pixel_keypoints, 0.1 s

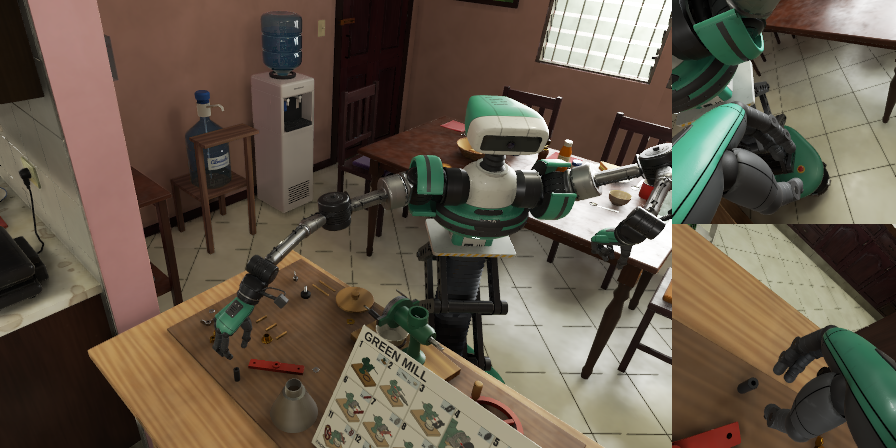R -256 319 1230, -4 84 54, -73 35 -59, 31, tips 15 24 124, 24 70 125, 7 70 125, -10 40 66, -21 39 59. L 751 98 1295, 25 80 54, 21 50 -84, 26, tips 15 -26 125, 24 -67 125, 6 -67 125, -10 -40 66, -21 -39 59. Base. Camera 1026, 4 -85 -52

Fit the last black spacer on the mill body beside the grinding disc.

R396633500407678498392691502t500500500i500500500r500500500l500500500 L777499500780559503770546498t500500500i500500500m500500500r500500500l500500500 B500500500
